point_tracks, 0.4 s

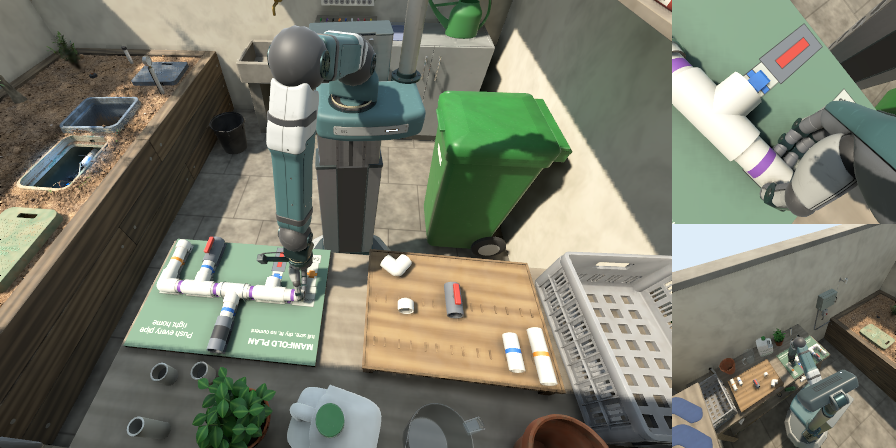R -103 194 869, 1 96 27, 3 -27 96, 27, tips 14 26 124, 24 69 125, 6 68 125. Base. Camera 1732, -2 -61 -79
0: (296.8, 251.7, 0.837)
1: (297.5, 295.5, 0.847)
2: (299.8, 287.5, 0.892)
3: (0.014, 0.026, 0.124)
4: (0.024, 0.069, 0.125)
5: (0.006, 0.068, 0.125)
base: (0.000, 0.000, 0.000)

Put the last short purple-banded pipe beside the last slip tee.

0: (294.1, 251.4, 0.839)
1: (294.9, 293.8, 0.856)
2: (296.7, 288.3, 0.887)
3: (0.015, 0.044, 0.119)
4: (0.023, 0.060, 0.123)
5: (0.006, 0.058, 0.122)
